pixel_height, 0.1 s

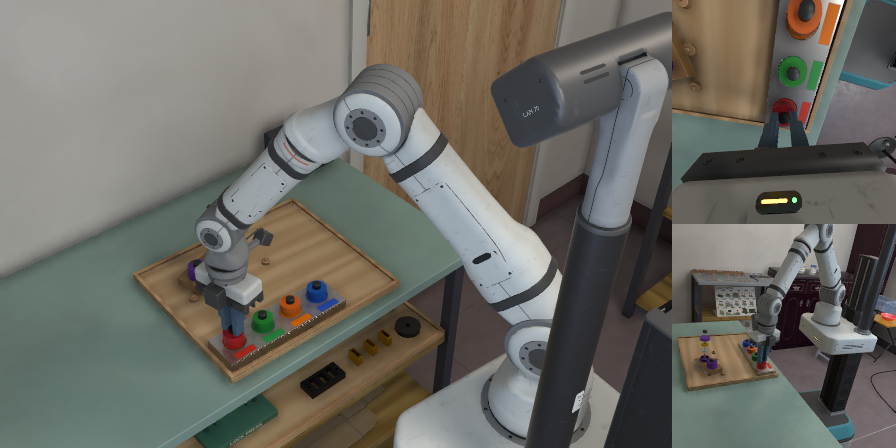R -175 1092 1077, 0 100 0, 81 0 -58, 15. Base. Camera 1161, 0 63 78, 100 0 0

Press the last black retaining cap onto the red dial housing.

R232324068500500500485
